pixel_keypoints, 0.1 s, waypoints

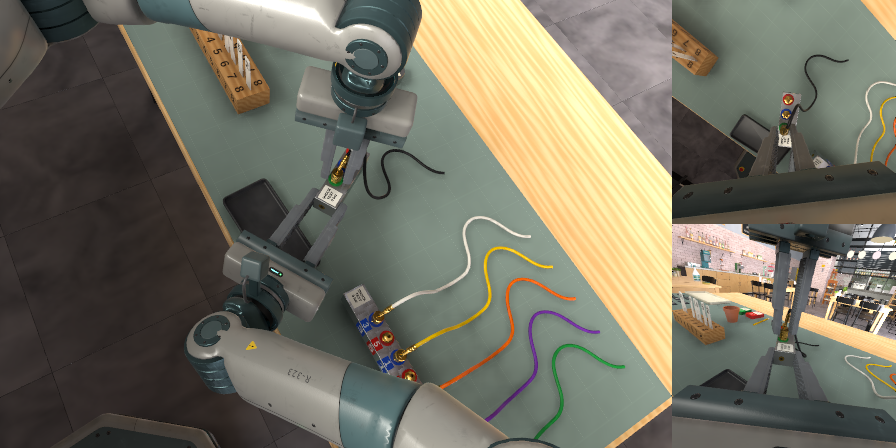R -15 -25 721, 42 -65 64, 87 48 -9, 35. L 3 -75 699, -14 41 90, 97 24 4, 21. Camera 731, 13 -40 -91

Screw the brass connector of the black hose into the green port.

R447559499475461498502483499 L515341500512412506489424493
